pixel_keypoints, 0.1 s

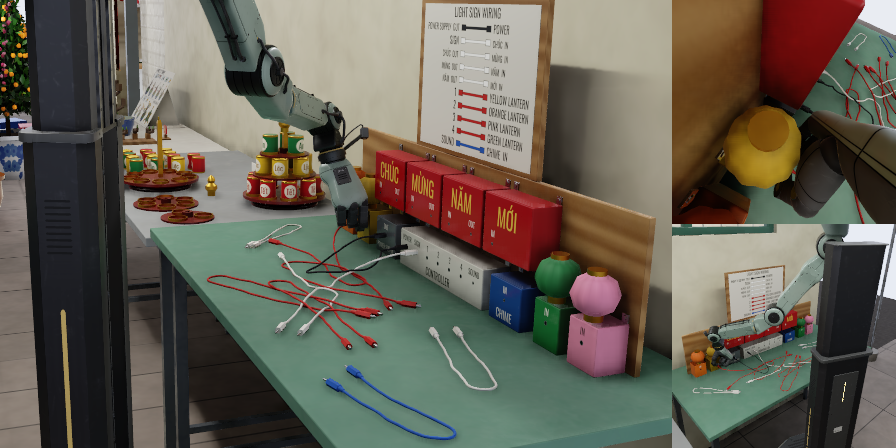R 43 5 2157, 6 78 62, 34 57 -75, 0, tips 21 44 129, 25 66 132, 8 55 75, -13 51 67. Base. Camera 546, 2 -97 -23

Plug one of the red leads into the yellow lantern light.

R518438502519496502522503502t506521488i505479485m500500500r500500500 B500500500
